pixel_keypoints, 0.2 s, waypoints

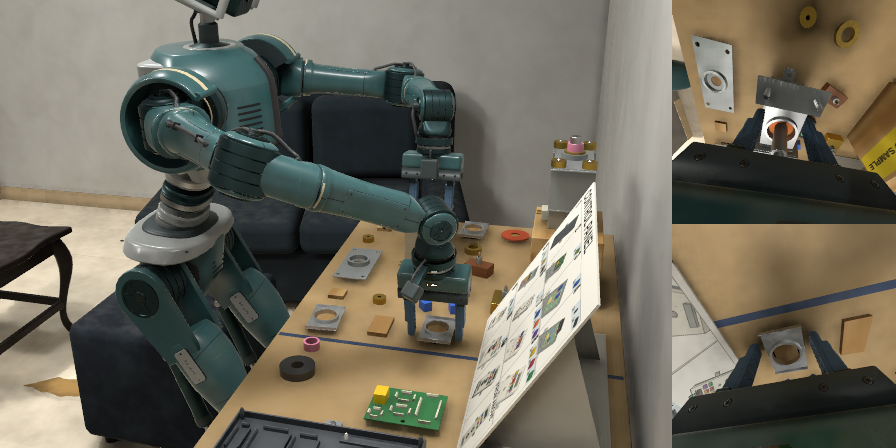R 163 173 1264, 8 85 51, -96 -8 28, 67. L 182 -17 1480, -2 98 22, 96 9 -28, 53. Base. Camera 649, -3 -93 -37

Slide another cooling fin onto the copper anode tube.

R597567501612658505584654496 L596398502608492502576488501 B500500500
